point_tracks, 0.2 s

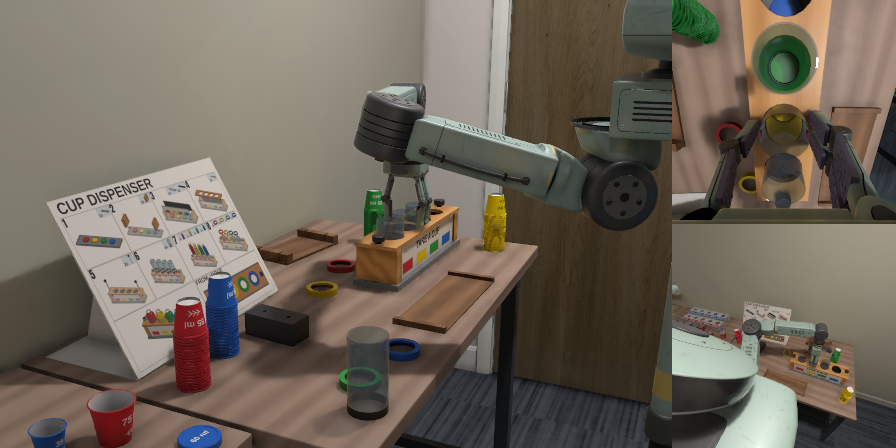R 147 -16 1539, 1 96 26, 88 12 -45, 64. Base. Camera 507, -1 -96 -26
0: (405.1, 159.6, 1.507)
1: (386.0, 213.2, 1.558)
2: (422.6, 217.6, 1.520)
base: (0.000, 0.000, 0.000)

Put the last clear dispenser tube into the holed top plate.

0: (404.9, 148.6, 1.497)
1: (384.0, 202.6, 1.550)
2: (424.3, 207.2, 1.508)
